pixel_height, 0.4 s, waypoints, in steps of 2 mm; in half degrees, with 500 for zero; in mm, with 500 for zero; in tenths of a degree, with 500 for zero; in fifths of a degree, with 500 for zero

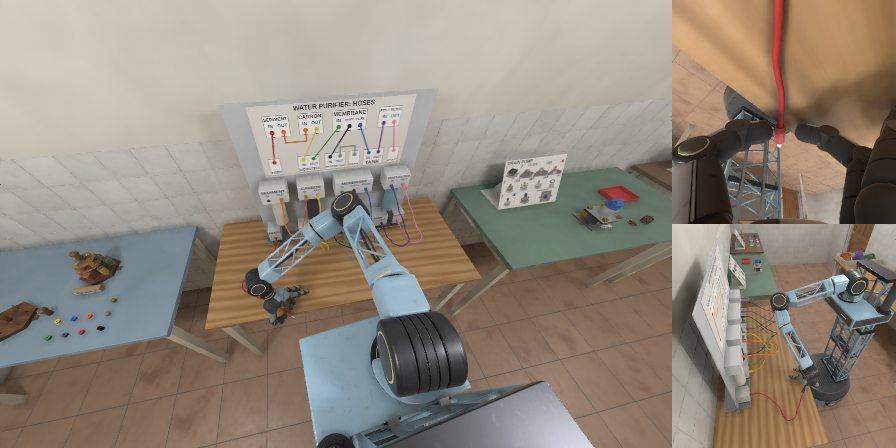R -226 1087 363, 32 94 -11, 51 -7 86, 25, tips 0 -25 158, 30 123 158, 0 23 160, -30 125 157. Base. Head -16 50. Camera 1894, 0 77 64, 100 0 0

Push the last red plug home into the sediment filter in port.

R288311404500500500490t500504500i500502498m500495500r500500500 B500500500
